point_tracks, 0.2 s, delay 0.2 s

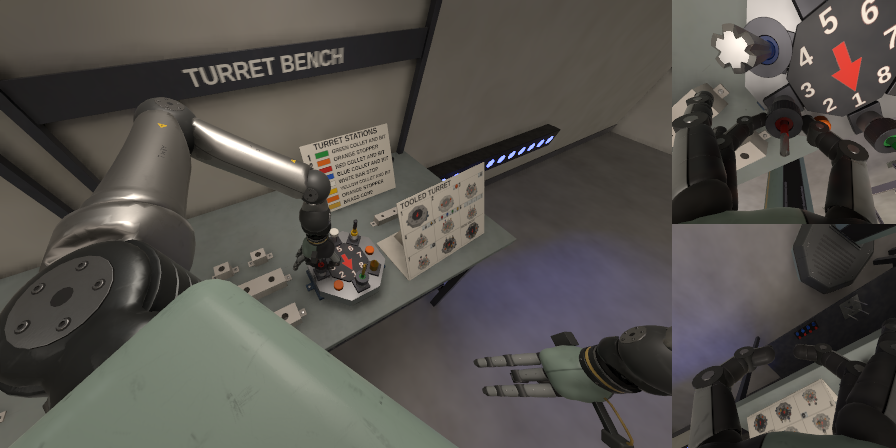R 393 315 453, -6 64 77, -100 -6 -3, 18, tips 0 -19 129, 23 102 129, 0 18 131, -23 102 129. L -48 131 715, 1 64 77, 98 14 -13, 33, tips 0 27 144, 23 -83 143, 0 -24 146, -23 -78 145. Base. Head 32 50. Camera 753, 0 -64 -77
0: (583.4, 370.8, 0.361)
1: (538.6, 378.8, 0.454)
2: (520.0, 378.0, 0.453)
3: (0.000, -0.019, 0.129)
4: (0.023, 0.102, 0.129)
5: (0.000, 0.018, 0.131)
6: (-0.023, 0.102, 0.129)
10: (317.4, 242.4, 0.623)
11: (328.1, 265.5, 0.711)
12: (311.9, 262.7, 0.718)
13: (0.000, 0.027, 0.144)
14: (0.023, -0.083, 0.143)
15: (0.000, -0.024, 0.146)
16: (-0.023, -0.078, 0.145)
base: (0.000, 0.000, 0.000)
head: (0.566, 0.873)

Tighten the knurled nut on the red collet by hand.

0: (583.6, 371.2, 0.361)
1: (538.6, 379.1, 0.454)
2: (520.2, 378.3, 0.453)
5: (0.000, 0.017, 0.131)
6: (-0.023, 0.103, 0.129)
10: (317.8, 242.3, 0.621)
11: (325.1, 267.0, 0.707)
12: (315.1, 261.3, 0.720)
13: (0.000, -0.006, 0.129)
15: (0.000, 0.024, 0.118)
